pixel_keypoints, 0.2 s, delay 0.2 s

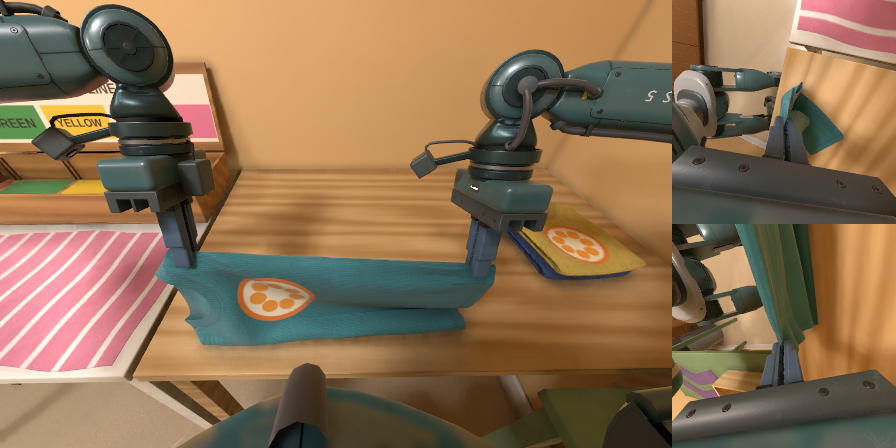R 189 56 335, 1 93 37, -2 -37 93, 4. L -185 38 310, 1 93 37, -2 -37 93, 4. Base. Head -6 41. Camera 402, 0 -75 -66

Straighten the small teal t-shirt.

R663429483649574475636557489 L321394479353539486340556470
